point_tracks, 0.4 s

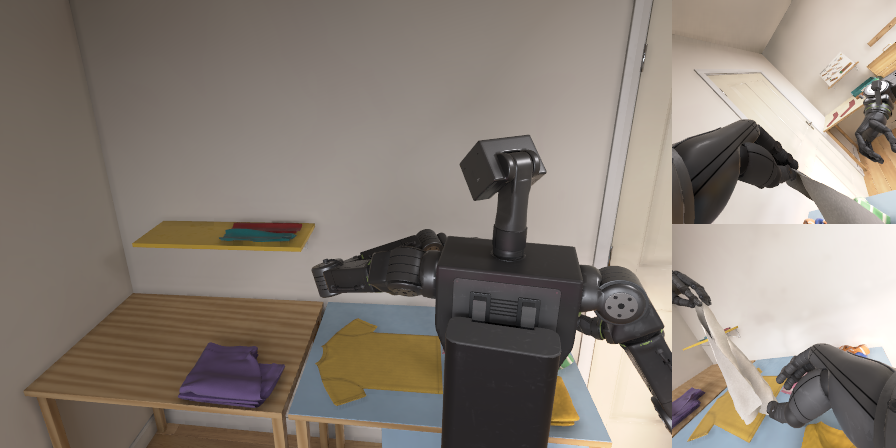R 619 298 1415, -89 39 25, 6 -44 89, 24, tips 13 21 104, 18 57 106, 3 58 105, -11 59 102, -23 60 92. L 447 115 1445, 61 66 43, -75 66 6, 0, tips 12 -34 105, 20 -39 105, 4 -39 106, -10 -38 102, -23 -40 92. Base. Camera 1906, -5 -93 -36
0: (590.1, 311.5, 1.385)
1: (550.5, 330.3, 1.396)
2: (545.5, 320.8, 1.435)
3: (0.013, 0.021, 0.104)
4: (0.018, 0.057, 0.106)
5: (0.003, 0.058, 0.105)
6: (-0.011, 0.059, 0.102)
7: (-0.023, 0.060, 0.092)
10: (465.5, 235.6, 1.393)
11: (483.0, 264.1, 1.446)
12: (488.1, 259.7, 1.445)
13: (0.012, -0.034, 0.105)
14: (0.020, -0.039, 0.105)
15: (0.004, -0.039, 0.106)
16: (-0.010, -0.038, 0.102)
17: (-0.023, -0.040, 0.092)
base: (0.000, 0.000, 0.000)

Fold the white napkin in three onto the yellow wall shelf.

0: (577.5, 321.6, 1.411)
1: (538.2, 337.9, 1.416)
2: (533.7, 329.4, 1.457)
4: (0.018, 0.058, 0.105)
6: (-0.011, 0.058, 0.102)
10: (463.3, 232.7, 1.403)
11: (480.6, 263.6, 1.447)
12: (486.3, 259.7, 1.444)
13: (0.014, -0.051, 0.098)
14: (0.016, -0.032, 0.102)
15: (0.004, -0.034, 0.104)
